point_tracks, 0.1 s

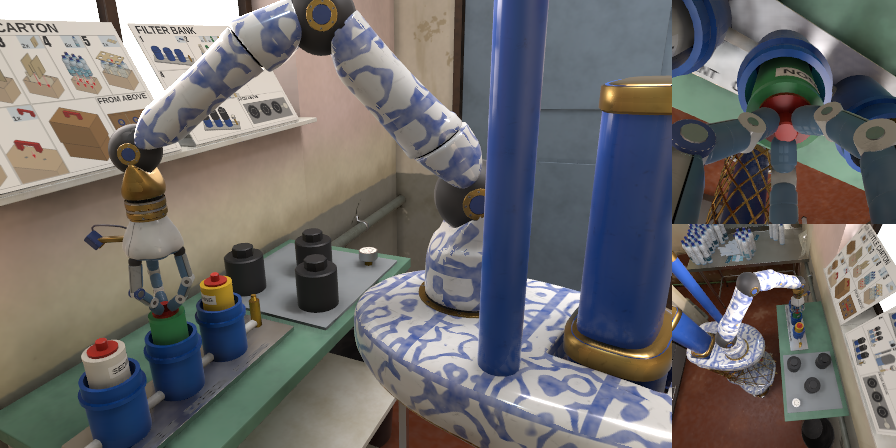R -280 128 805, 5 94 33, 48 -31 82, 10, tips 0 -12 146, 13 7 146, -11 6 146. Base. Camera 541, -5 -94 -32
0: (150.4, 232.9, 0.765)
1: (155.9, 306.0, 0.793)
2: (170.1, 297.8, 0.817)
3: (0.000, -0.012, 0.146)
4: (0.013, 0.007, 0.146)
5: (-0.011, 0.006, 0.146)
base: (0.000, 0.000, 0.000)

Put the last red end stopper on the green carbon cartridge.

0: (150.4, 232.9, 0.765)
1: (158.3, 304.6, 0.797)
2: (167.7, 299.1, 0.813)
